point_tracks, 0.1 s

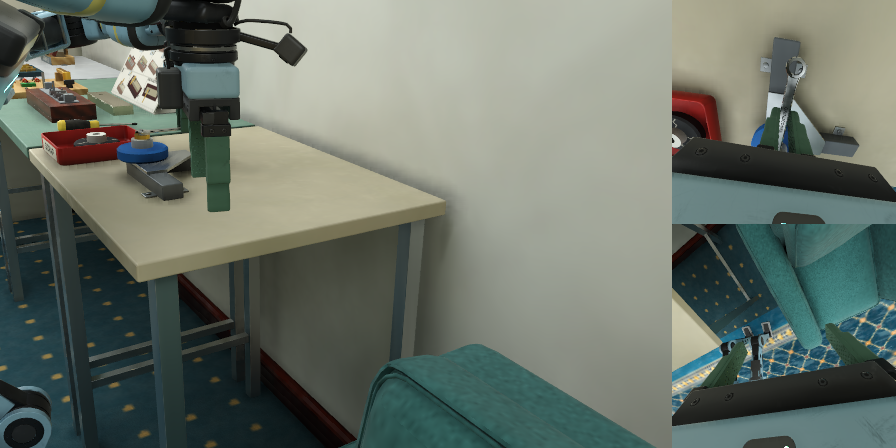R -130 -44 663, -3 94 35, 32 34 -88, 110. L -315 -206 1340, -5 93 37, 50 34 -80, 13. Base. Camera 380, 3 -94 -35
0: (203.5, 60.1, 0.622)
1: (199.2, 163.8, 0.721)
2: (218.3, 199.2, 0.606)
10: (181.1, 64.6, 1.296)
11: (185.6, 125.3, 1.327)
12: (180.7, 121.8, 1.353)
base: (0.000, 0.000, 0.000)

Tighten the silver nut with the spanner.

0: (204.2, 61.0, 0.621)
1: (199.8, 164.6, 0.720)
2: (219.1, 200.5, 0.605)
10: (183.5, 66.1, 1.274)
11: (186.3, 127.4, 1.307)
12: (185.6, 125.3, 1.325)
base: (0.000, 0.000, -0.001)
